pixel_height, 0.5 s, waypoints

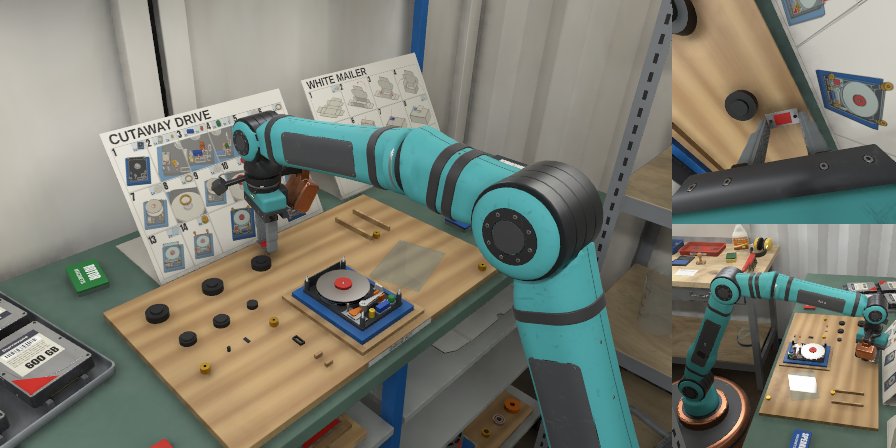R -134 609 971, 0 100 0, -48 1 88, 42. Base. Camera 647, 1 51 86, 100 -1 0

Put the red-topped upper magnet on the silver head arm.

R270223085501498500494 B500500500
